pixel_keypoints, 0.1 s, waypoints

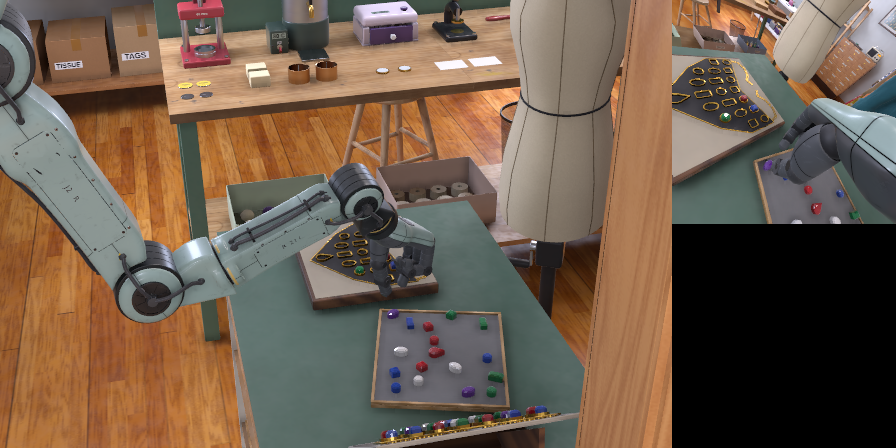R 103 101 1666, -4 86 52, 77 -30 56, 9, tips 19 36 149, 21 76 150, 8 52 90, -13 49 80. Camera 993, -3 -87 -49

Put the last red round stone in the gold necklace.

R584524475571614479583606478t500500500i500500501m500500500r500500501
